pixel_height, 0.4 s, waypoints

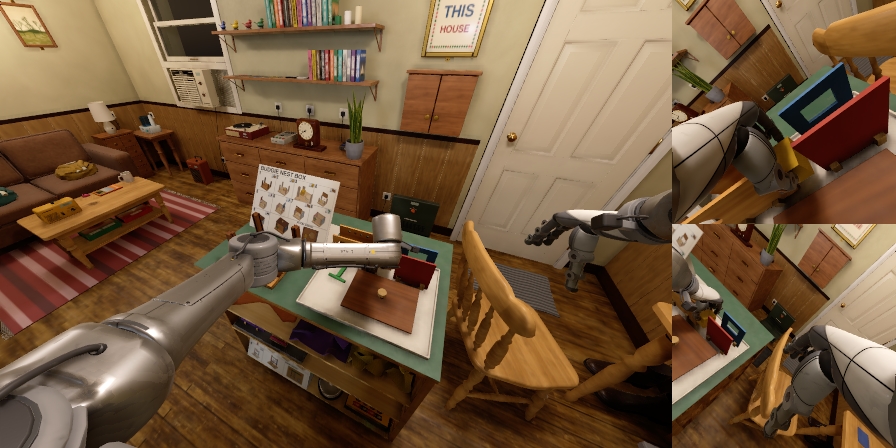R 430 333 315, 0 100 0, 20 0 98, 104, tips 9 -10 133, 25 112 135, 7 113 135, -11 113 131. L 193 579 571, -2 100 5, -44 4 -90, 29, tips 13 -17 134, 16 -77 135, 7 -47 70, -11 -45 62. Base. Head 11 37. Camera 678, 0 61 79, 100 0 0

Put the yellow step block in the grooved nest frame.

R548259345 L389253105500500500486t501481497i502517496m500500499r500498498 B500500500 E499500
